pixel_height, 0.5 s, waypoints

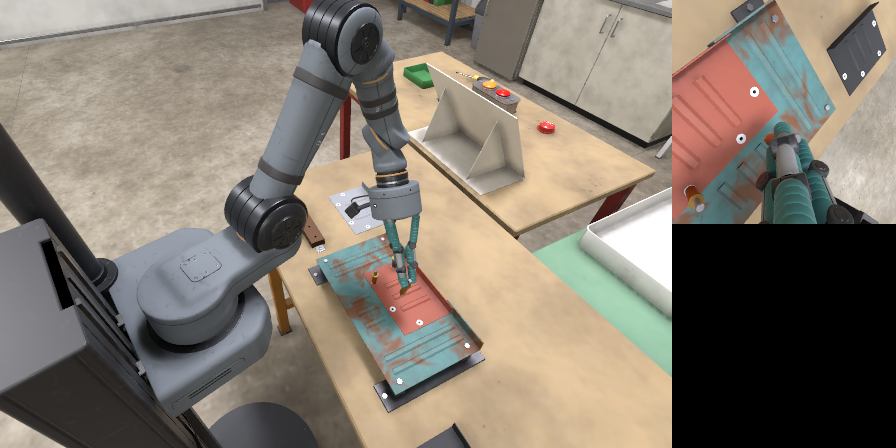R 142 640 478, 16 84 -52, 52 -52 -67, 11. Base. Camera 802, 0 71 71, 100 1 0

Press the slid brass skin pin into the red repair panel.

R421298124493509474489 B500500500
